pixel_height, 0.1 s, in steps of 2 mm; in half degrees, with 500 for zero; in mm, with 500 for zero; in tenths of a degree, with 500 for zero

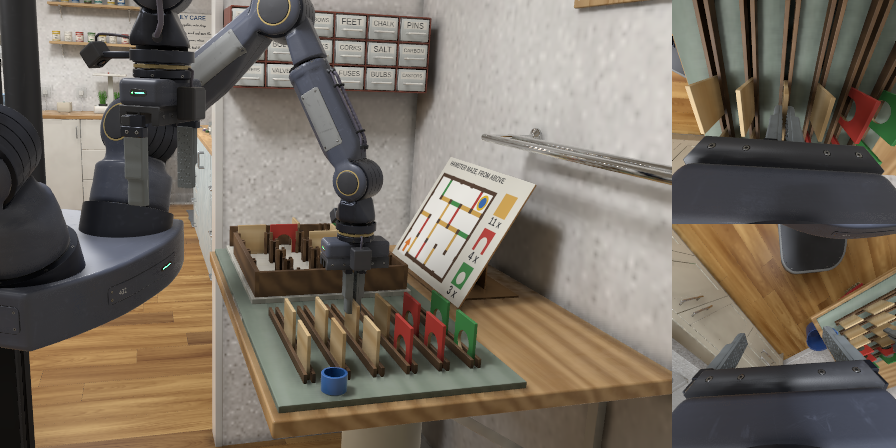R -193 141 773, 0 100 0, 22 0 98, 110. L 45 407 1131, 0 100 0, 96 0 27, 5. Base. Camera 1265, 1 22 97, 100 -4 0

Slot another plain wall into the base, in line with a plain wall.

R163184562 L352290442500496500495 B500500500
